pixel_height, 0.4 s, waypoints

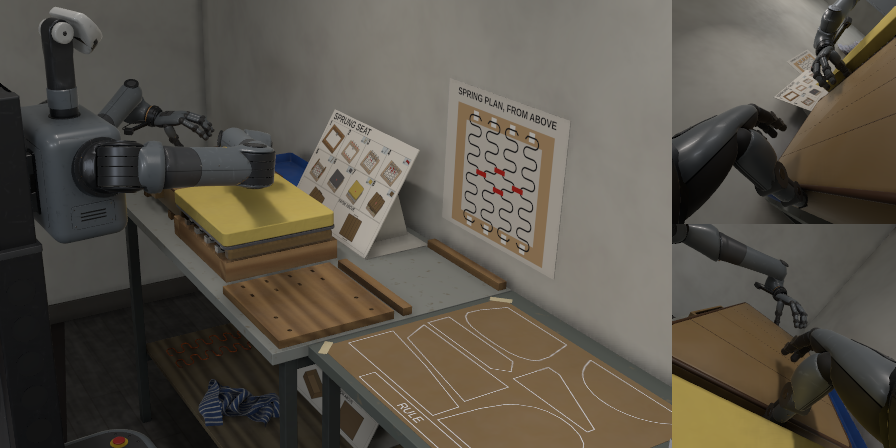R -286 872 2481, -18 91 36, -38 -41 83, 93, tips 16 -10 123, 28 100 125, 6 100 125, -13 40 66. L -414 858 2729, 64 76 -7, -70 62 34, 92, tips 15 9 122, 28 -100 125, 6 -100 125, -17 -100 121. Base. Camera 960, 0 38 93, 100 -1 0

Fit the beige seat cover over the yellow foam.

R227173090505500502488t501506502i500500500m500500500r500500500 L194143102500500500488t503497502i500500501m500500500r500500500 B500500500
